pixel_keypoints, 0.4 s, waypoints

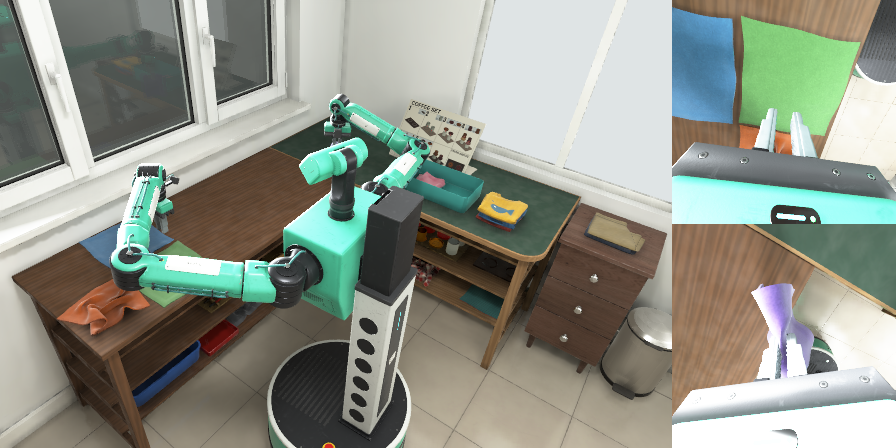R 2 -325 2101, -6 80 60, 100 5 4, 8. L -593 12 1638, -5 80 60, 79 40 -47, 18. Base. Camera 1963, 5 -80 -60

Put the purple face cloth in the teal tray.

R534346520532384519536384517 L320460500 B500500500
